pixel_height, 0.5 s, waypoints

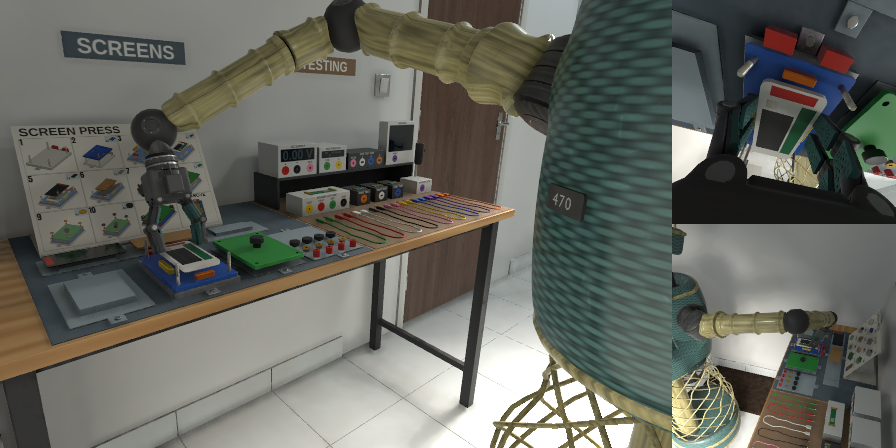R -309 295 823, 25 93 -28, 75 0 66, 71. Base. Camera 349, 1 29 96, 100 -3 0

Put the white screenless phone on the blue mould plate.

R178242052500501500489 B500500500
